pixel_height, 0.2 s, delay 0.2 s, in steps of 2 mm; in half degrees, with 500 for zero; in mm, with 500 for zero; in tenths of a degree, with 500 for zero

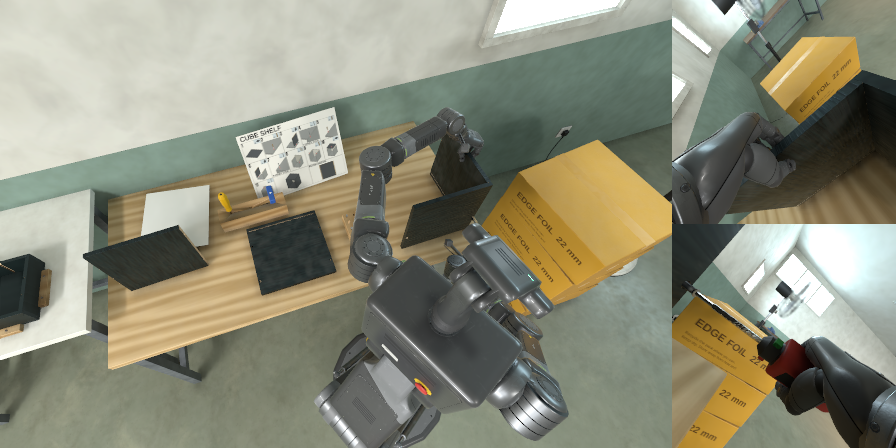R 596 1214 584, 68 70 20, 65 -71 27, 0, tips 15 37 119, 21 52 123, 5 44 119, -12 47 119, -28 65 109. L 468 1008 881, 3 100 2, -98 4 -20, 8, tips 16 -32 124, 20 -56 125, 6 -54 125, -12 -52 121, -27 -52 108. Base. Camera 2033, -1 86 51, 100 2 0

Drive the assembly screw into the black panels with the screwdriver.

R498253410501500501500t501529487i499481491m500499499r500499500l501498500 L465159508500500497492t508454472i499524487m499516491r501506497l497501500 B500500500
